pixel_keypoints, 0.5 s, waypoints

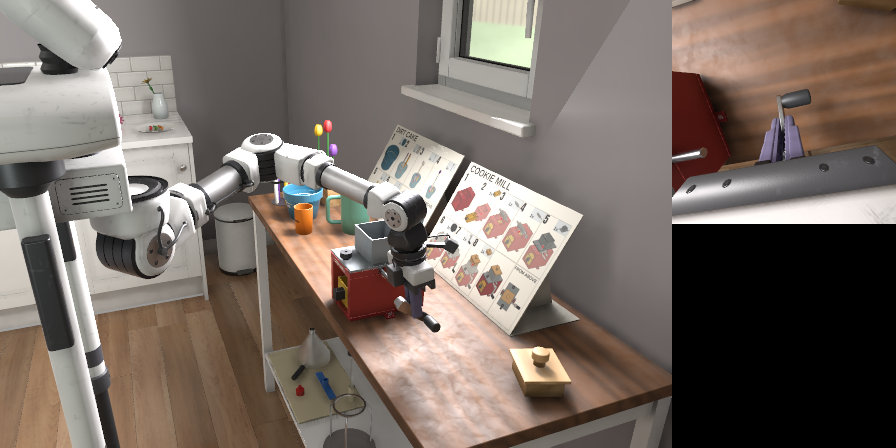R 161 175 1173, 15 89 43, 35 36 -86, 5. Base. Camera 716, -1 -92 -39

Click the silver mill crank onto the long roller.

R569523541564598532568604537 B500500500
